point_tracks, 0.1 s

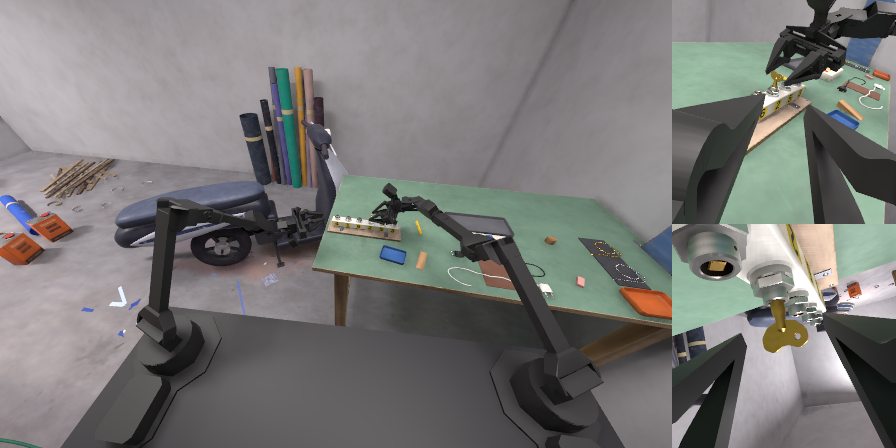R 159 -38 973, -77 19 61, -39 61 -69, 50. L -58 -23 880, 94 -19 29, 34 63 -70, 26. Camera 1514, 0 -75 -66
0: (397.7, 207.7, 0.900)
1: (373.9, 209.7, 0.997)
2: (369.4, 219.0, 0.949)
10: (289.9, 222.8, 0.845)
11: (322.1, 220.7, 0.864)
12: (318.6, 213.6, 0.897)

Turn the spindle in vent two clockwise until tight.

0: (396.9, 207.9, 0.899)
1: (372.3, 211.6, 0.987)
2: (369.4, 217.6, 0.956)
10: (289.8, 222.8, 0.845)
11: (322.0, 220.8, 0.864)
12: (318.5, 213.6, 0.896)
